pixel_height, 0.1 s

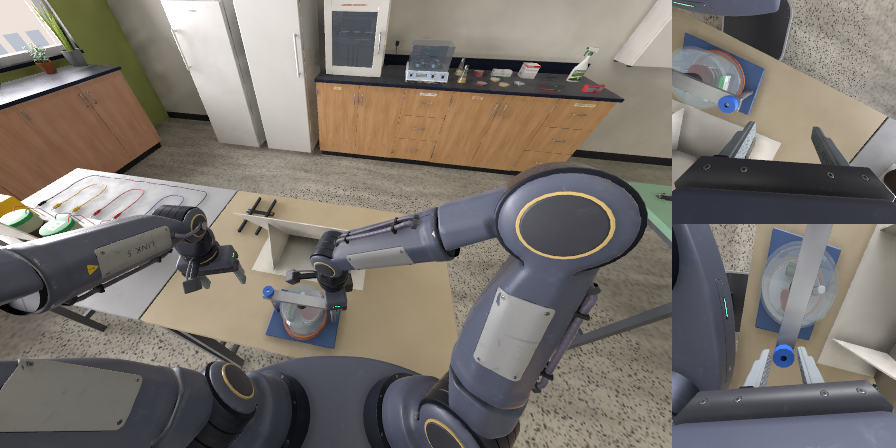R -7 580 244, 0 100 0, -16 0 99, 38. L -289 533 279, 0 100 0, -99 0 -15, 80. Base. Head 1 48. Camera 744, 0 74 67, 100 0 0

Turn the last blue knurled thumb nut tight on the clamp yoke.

R332301163500489500506 L224280211500500500500 B500500500
